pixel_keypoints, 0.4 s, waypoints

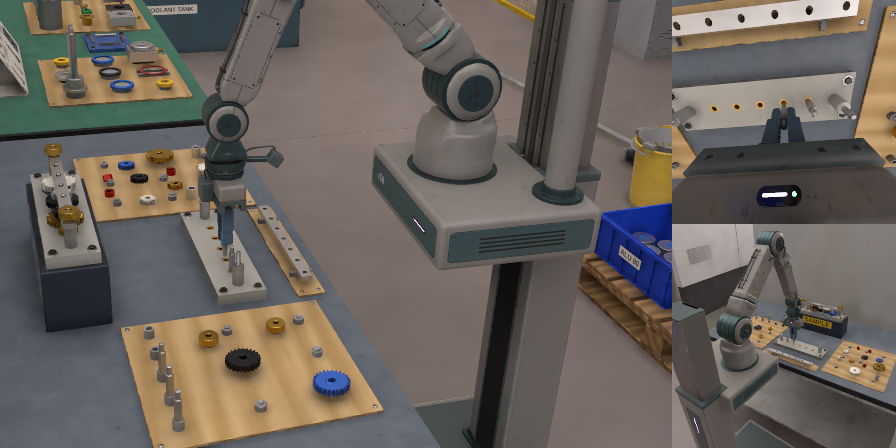R -195 21 1701, -5 89 46, 33 45 -83, 9. Base. Camera 870, 5 -89 -46

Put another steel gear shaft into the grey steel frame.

R390428503388516500391524504 B500500500
